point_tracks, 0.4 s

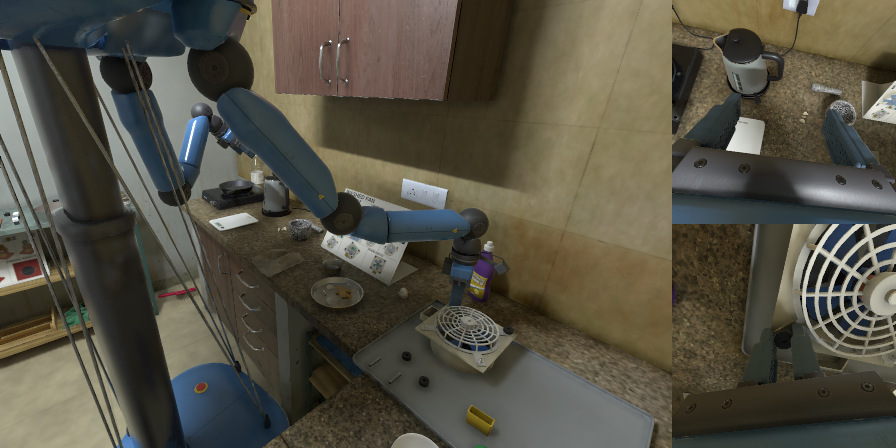R 321 205 840, -2 92 39, -42 34 -84, 21. L -376 -298 1304, 51 48 71, 67 30 -68, 94. Base. Camera 1326, 3 -92 -39
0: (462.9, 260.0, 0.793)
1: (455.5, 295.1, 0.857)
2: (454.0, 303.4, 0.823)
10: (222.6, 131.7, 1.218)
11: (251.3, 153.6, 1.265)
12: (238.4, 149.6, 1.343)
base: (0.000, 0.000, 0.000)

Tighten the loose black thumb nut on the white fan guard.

0: (463.0, 259.7, 0.794)
1: (460.4, 298.0, 0.844)
2: (449.2, 299.9, 0.835)
10: (222.5, 131.7, 1.218)
11: (251.2, 153.6, 1.265)
12: (238.4, 149.6, 1.343)
